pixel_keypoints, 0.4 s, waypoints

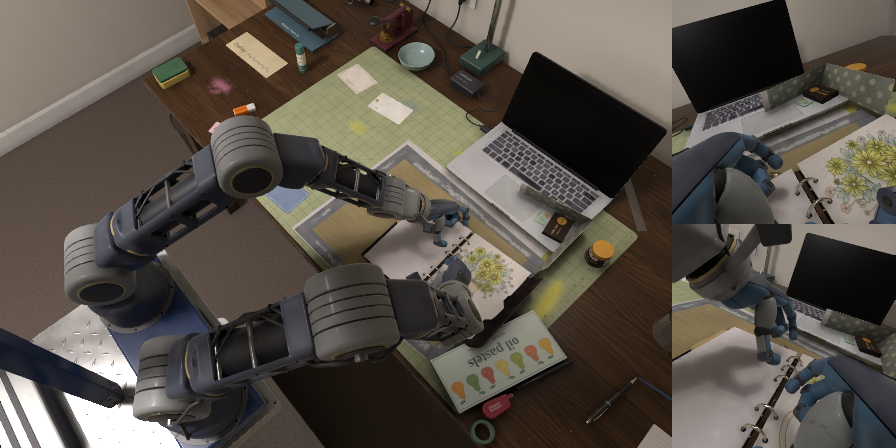R 213 105 1043, -31 9 95, 72 -63 30, 39, tips 13 4 96, 13 74 97, 5 37 63, -9 34 55. L 265 23 1086, 44 74 51, -72 63 -30, 38, tips 13 -4 96, 13 -74 97, 5 -37 63, -9 -34 55. Camera 1764, -7 -50 -86

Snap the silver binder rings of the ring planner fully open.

R629574501587588500607558502t500500500i500500500m500500500r500500501 L599455501608530500626503502t500500500i500500500m500500500r500500500
